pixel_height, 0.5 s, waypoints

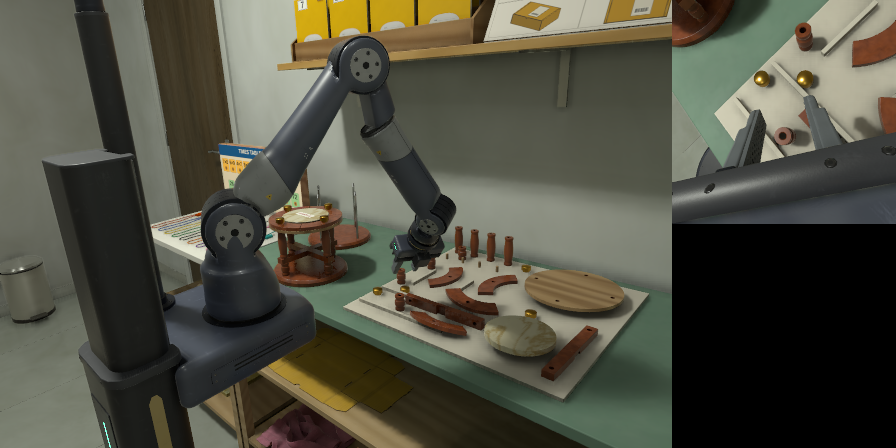R 137 467 1074, -22 77 60, 96 6 27, 42. Base. Camera 583, -2 31 95, 100 7 0

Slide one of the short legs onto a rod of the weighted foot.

R407267065512484497500 B500500500
